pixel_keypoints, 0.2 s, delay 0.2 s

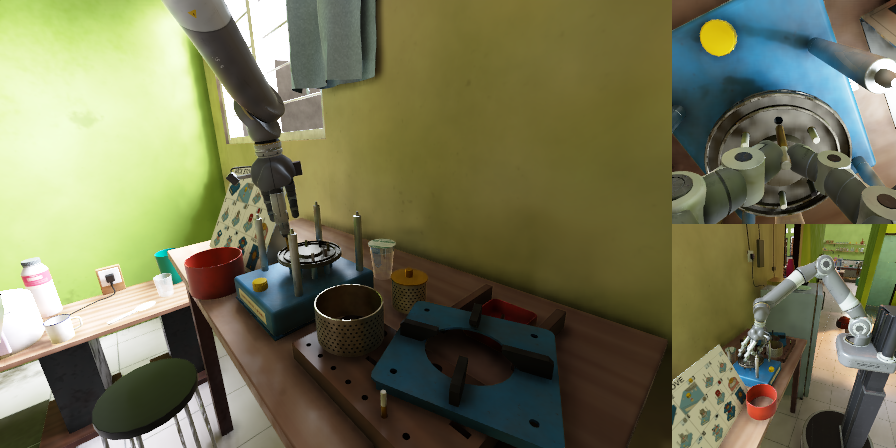R -127 6 741, 12 91 39, -17 -37 91, 0, tips 0 -12 175, 30 95 176, 0 11 178, -30 94 177. Base. Camera 400, -7 -96 -28

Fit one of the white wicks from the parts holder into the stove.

R445427513451501508450499499t500527485i500500500m500457472r500500500 B500500500
